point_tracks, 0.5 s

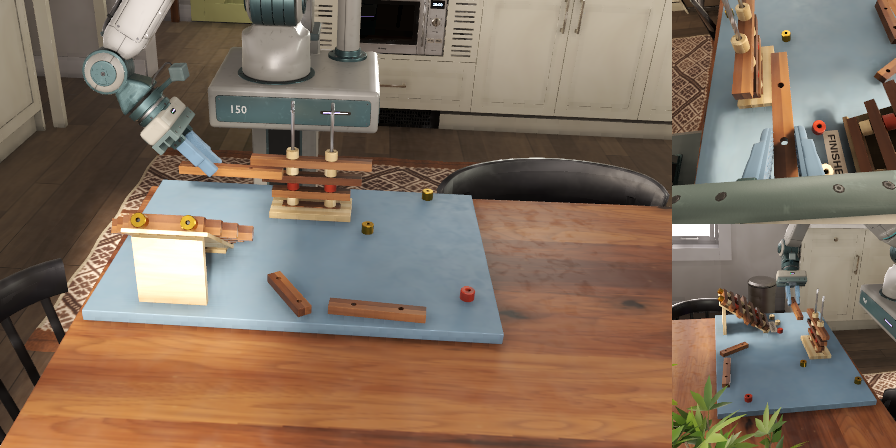R -213 -101 1251, 69 66 30, -7 47 -88, 21. Camera 1402, 3 -88 -48
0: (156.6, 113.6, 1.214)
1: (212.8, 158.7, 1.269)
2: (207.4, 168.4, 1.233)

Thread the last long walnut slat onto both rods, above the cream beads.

0: (200.2, 53.0, 1.176)
1: (255.2, 104.0, 1.222)
2: (253.2, 108.1, 1.204)
